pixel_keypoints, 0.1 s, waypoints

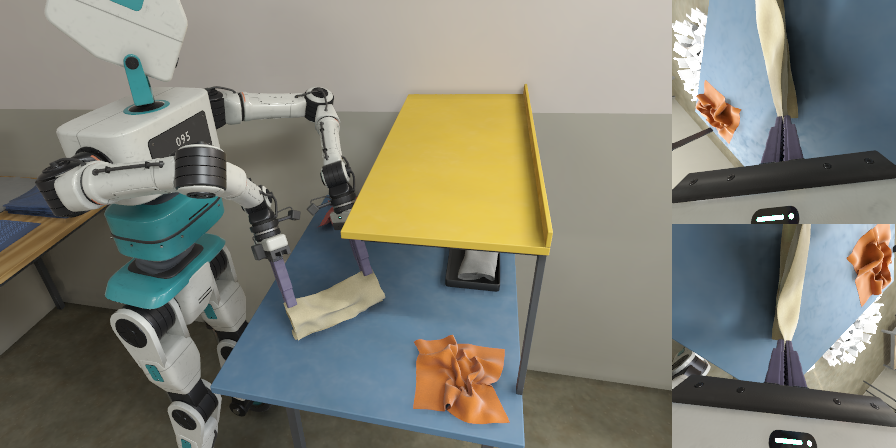R -111 188 1161, 31 95 10, 39 -3 -92, 2. L 77 120 1242, 31 95 10, -39 3 92, 2. Base. Camera 841, -9 -85 -52

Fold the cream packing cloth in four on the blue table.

R435550535448615534450617540 L509508533521571532524572539 B500500500
